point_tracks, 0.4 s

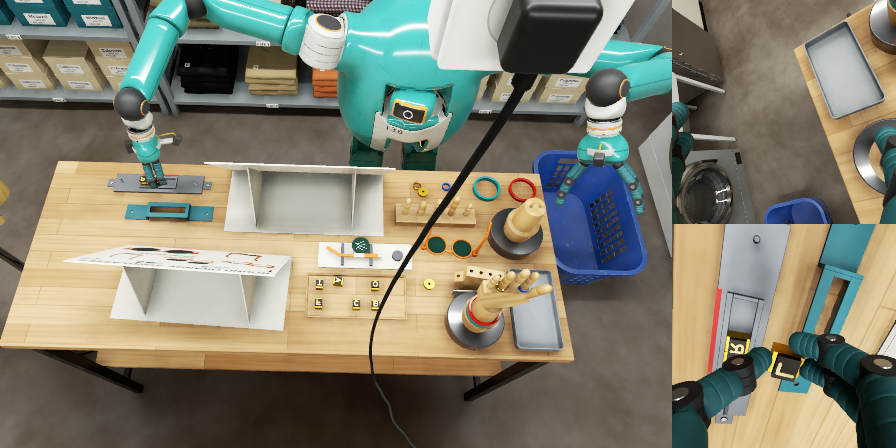R -456 -121 1277, -3 60 80, 29 77 -57, 15, tips 0 -17 145, 12 12 145, -12 18 147. L 546 -46 1034, 15 90 40, -83 -11 55, 126, tips 0 75 145, 12 -74 147, -12 -74 147. Base. Camera 2066, 1 -45 -89
0: (144.8, 141.7, 1.181)
1: (156.9, 171.0, 1.287)
2: (158.1, 180.7, 1.267)
3: (0.000, -0.017, 0.145)
4: (0.012, 0.012, 0.145)
5: (-0.012, 0.018, 0.147)
10: (601.8, 145.3, 0.985)
11: (560.0, 198.1, 1.074)
12: (638.8, 204.3, 0.993)
13: (0.000, 0.075, 0.145)
14: (0.012, -0.074, 0.147)
15: (-0.012, -0.074, 0.147)
base: (0.000, 0.000, 0.000)

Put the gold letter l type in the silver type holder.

0: (152.7, 139.8, 1.233)
1: (164.1, 170.4, 1.334)
2: (164.8, 175.9, 1.322)
3: (0.000, -0.011, 0.144)
4: (0.012, 0.011, 0.145)
5: (-0.012, 0.010, 0.145)
10: (601.9, 145.3, 0.985)
11: (560.2, 198.2, 1.074)
12: (639.0, 204.3, 0.993)
